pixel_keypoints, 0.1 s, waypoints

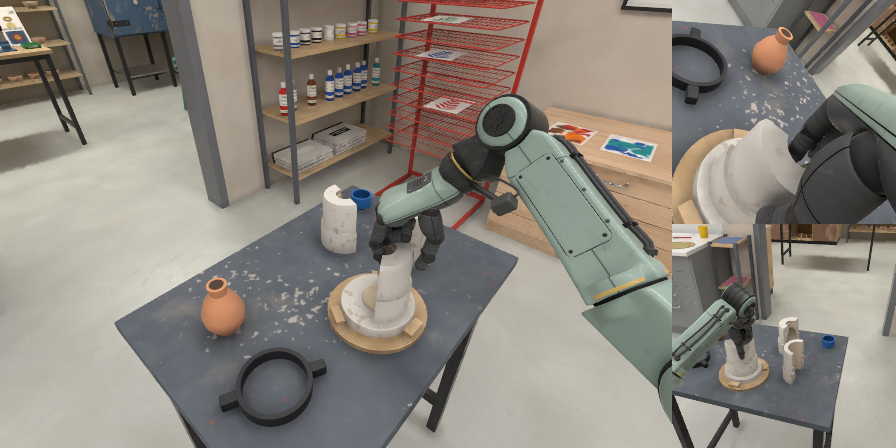R 112 60 609, 4 80 59, -98 -9 18, 25, tips 20 25 149, 19 86 150, 8 53 78, -14 51 69. Base. Camera 1364, 1 -81 -59

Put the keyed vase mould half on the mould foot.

R572450482581543485550538486t500497500i500503500m499500510r500497509 B500500500
